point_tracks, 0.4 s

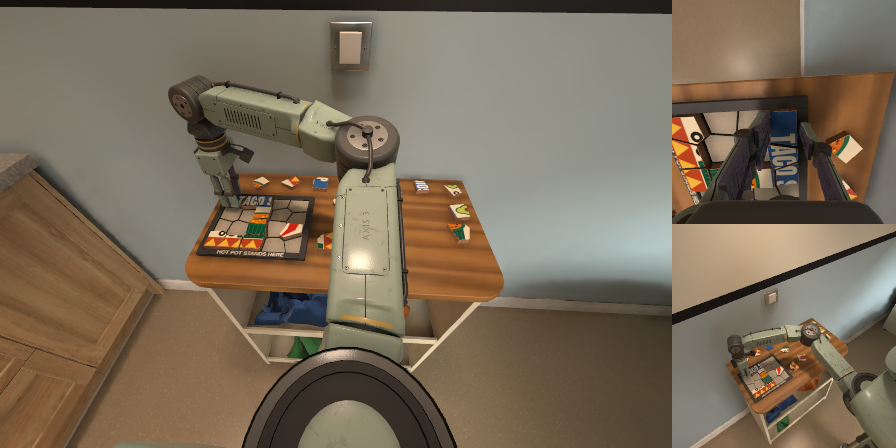R -275 -79 673, -1 67 74, 12 -74 67, 40. Base. Camera 1341, 0 -66 -75
0: (217.0, 154.3, 0.584)
1: (227.8, 201.1, 0.653)
2: (236.6, 186.3, 0.693)
base: (0.000, 0.000, 0.000)

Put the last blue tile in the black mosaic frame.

0: (233.6, 144.1, 0.578)
1: (237.7, 193.3, 0.644)
2: (254.0, 176.7, 0.690)
